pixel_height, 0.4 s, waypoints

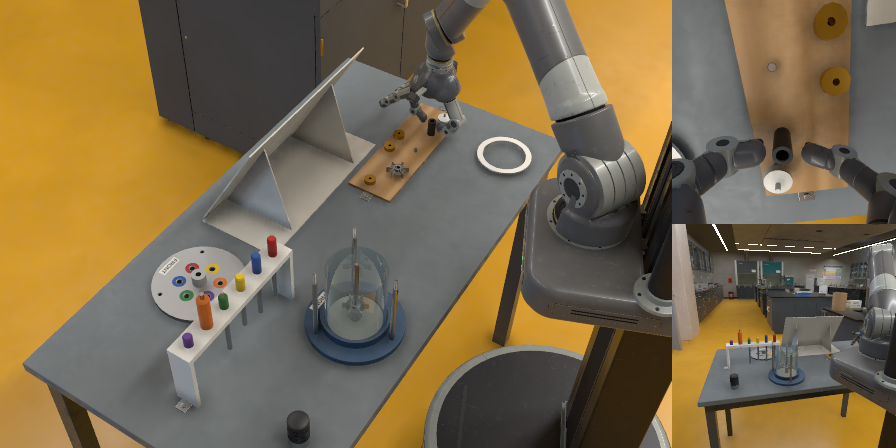R 230 1395 1646, -2 100 1, -73 -2 68, 32, tips 0 -29 158, 30 124 157, 0 27 160, -30 125 157. Base. Camera 1431, 0 73 69, 100 0 0

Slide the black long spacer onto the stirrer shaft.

R430124033500500500494t500504500i500500500m500495500r500500500 B500500500
